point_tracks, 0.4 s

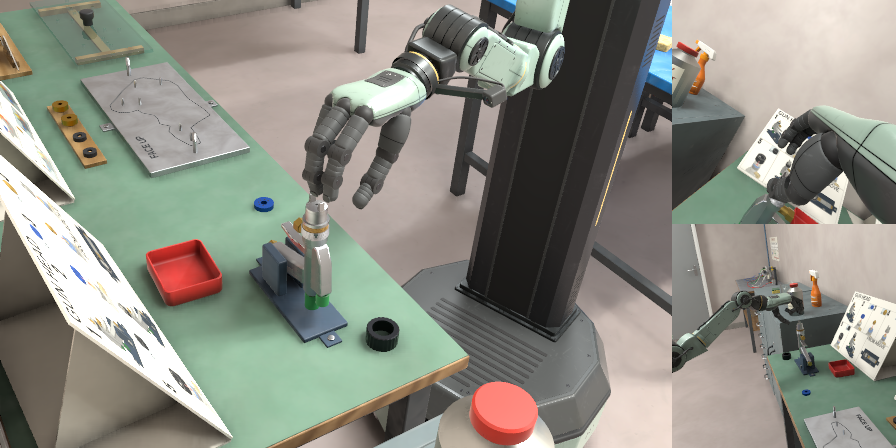R 11 -42 933, -36 92 12, -61 -14 -78, 52, tips 19 21 148, 31 92 150, 8 92 150, -13 48 80. Base. Camera 747, 5 -80 -60
0: (380.8, 95.0, 0.918)
1: (361.3, 193.7, 0.961)
2: (325.2, 183.3, 0.905)
3: (0.019, 0.021, 0.148)
4: (0.031, 0.092, 0.150)
5: (0.008, 0.092, 0.150)
6: (-0.013, 0.048, 0.080)
base: (0.000, 0.000, 0.000)

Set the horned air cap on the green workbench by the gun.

0: (346.9, 85.8, 0.893)
1: (346.2, 179.7, 0.961)
2: (300.2, 182.2, 0.915)
5: (0.008, 0.093, 0.150)
